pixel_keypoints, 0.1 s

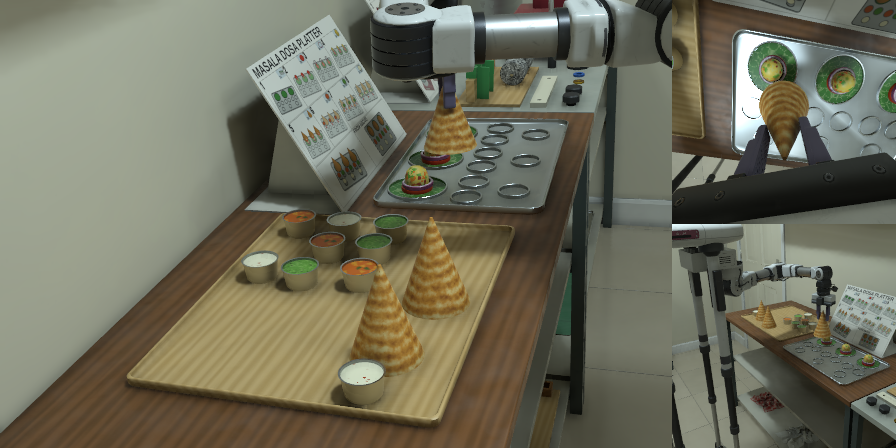R 196 -224 1582, 9 91 41, -6 -41 91, 38. Base. Camera 631, -10 -91 -41

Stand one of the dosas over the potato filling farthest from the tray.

R606195531612299533606288529 B500500500
